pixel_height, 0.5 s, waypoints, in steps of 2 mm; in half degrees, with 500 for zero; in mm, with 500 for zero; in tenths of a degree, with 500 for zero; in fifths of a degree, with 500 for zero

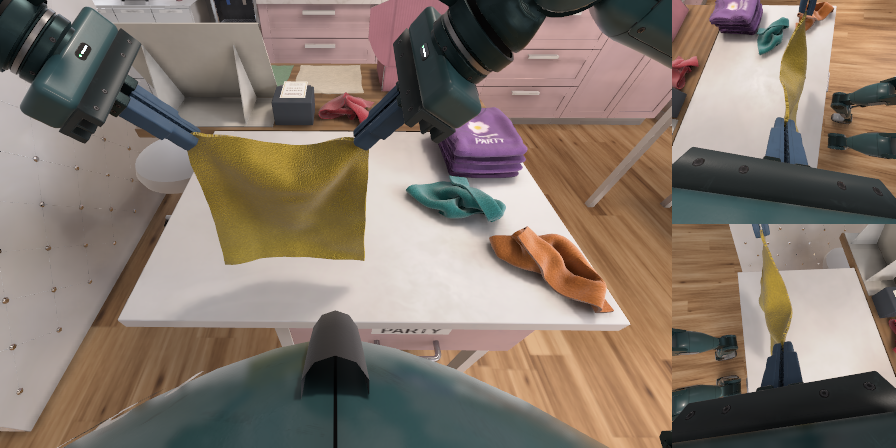R 35 190 305, -57 79 21, -1 -26 97, 2. L -177 190 305, 58 79 21, 0 25 -97, 3. Base. Head 0 49. Camera 1288, 0 75 66, 100 0 0

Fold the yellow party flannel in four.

R335162543497501500499 L140161543496500500497 B500500500
